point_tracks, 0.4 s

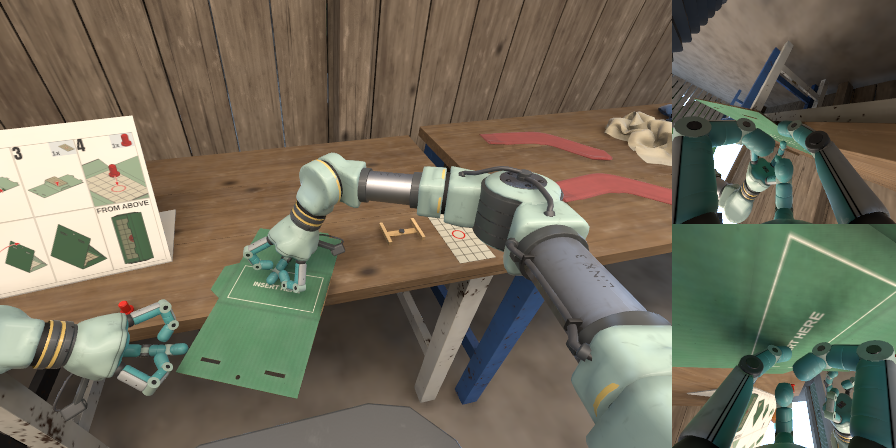R -127 108 647, -47 76 44, -30 34 -89, 11, tips 0 2 146, 17 9 108, -17 10 108. L -260 207 541, 67 30 68, -74 37 56, 10, tips 0 0 147, 17 -9 109, -17 -9 108. Base. Camera 514, 0 -77 -64
0: (296.6, 232.5, 0.593)
1: (274.6, 274.0, 0.660)
2: (267.3, 281.5, 0.633)
3: (0.000, 0.002, 0.146)
4: (0.017, 0.009, 0.108)
5: (-0.017, 0.010, 0.108)
10: (93.2, 344.6, 0.459)
11: (173.9, 349.1, 0.549)
12: (182.3, 346.2, 0.533)
13: (0.000, 0.000, 0.147)
14: (0.017, -0.009, 0.109)
15: (-0.017, -0.009, 0.108)
base: (0.000, 0.000, 0.000)

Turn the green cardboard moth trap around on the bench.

0: (296.6, 233.9, 0.595)
1: (274.7, 275.4, 0.661)
2: (267.6, 282.8, 0.634)
3: (0.000, -0.001, 0.148)
10: (120.8, 365.4, 0.437)
11: (200.1, 366.6, 0.527)
12: (209.6, 364.1, 0.511)
13: (0.000, 0.001, 0.147)
14: (0.017, -0.010, 0.109)
15: (-0.017, -0.010, 0.109)
